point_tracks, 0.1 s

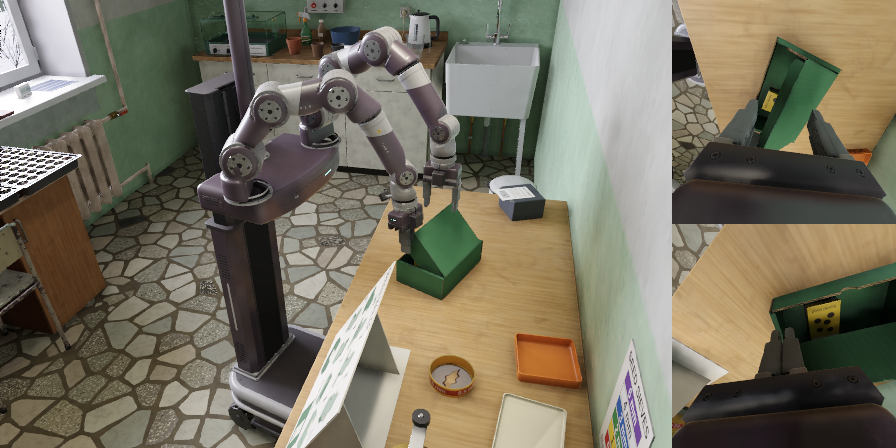R 200 65 1455, 12 88 46, 70 -40 59, 6. L 298 -58 1485, 6 86 51, 89 18 -41, 70. Base. Camera 947, -5 -85 -52
0: (404.2, 207.9, 1.400)
1: (403.7, 248.4, 1.447)
2: (409.5, 244.4, 1.463)
10: (441.7, 164.2, 1.423)
11: (455.6, 205.5, 1.466)
12: (424.5, 200.2, 1.503)
base: (0.000, 0.000, 0.000)

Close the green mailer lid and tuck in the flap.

0: (404.3, 208.1, 1.400)
1: (404.4, 248.1, 1.449)
2: (408.9, 245.1, 1.461)
10: (442.0, 174.8, 1.426)
11: (455.0, 217.2, 1.463)
12: (425.3, 208.1, 1.515)
